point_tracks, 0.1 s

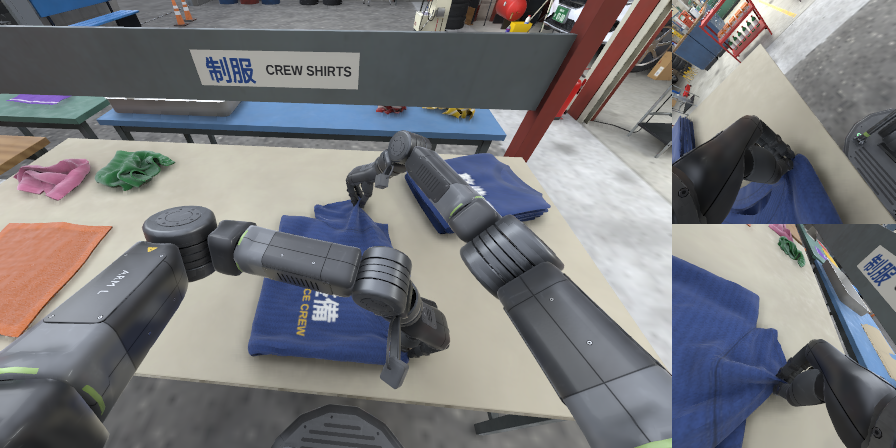R 65 -61 746, 1 67 74, -87 -36 34, 0, tips 15 37 126, 21 53 126, 5 52 126, -12 47 122, -28 49 109. L 136 229 484, -14 65 75, -99 -16 -4, 0, tips 14 -40 124, 23 -51 126, 3 -51 125, -13 -48 121, -27 -49 109. Base. Head 5 44. Camera 1353, -1 -67 -74
0: (360.3, 166.5, 0.657)
1: (360.9, 202.7, 0.743)
2: (354.6, 200.3, 0.749)
3: (0.015, 0.037, 0.126)
4: (0.021, 0.053, 0.126)
5: (0.005, 0.052, 0.126)
6: (-0.012, 0.047, 0.122)
7: (-0.028, 0.049, 0.109)
10: (436.0, 323.4, 0.395)
11: (403.1, 346.4, 0.484)
12: (413.6, 347.9, 0.484)
13: (0.014, -0.040, 0.124)
14: (0.023, -0.051, 0.126)
15: (0.003, -0.051, 0.125)
16: (-0.013, -0.048, 0.121)
17: (-0.027, -0.049, 0.109)
base: (0.000, 0.000, 0.000)
head: (0.085, 0.766)

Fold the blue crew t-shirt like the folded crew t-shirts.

0: (359.8, 164.8, 0.652)
1: (360.4, 201.4, 0.738)
2: (354.1, 199.0, 0.745)
3: (0.022, 0.086, 0.096)
4: (0.018, 0.025, 0.112)
5: (0.005, 0.037, 0.118)
10: (434.5, 316.7, 0.381)
11: (402.0, 342.4, 0.469)
12: (412.9, 343.9, 0.470)
13: (0.022, -0.084, 0.097)
14: (0.017, -0.023, 0.111)
15: (0.005, -0.038, 0.118)
17: (-0.028, -0.049, 0.109)
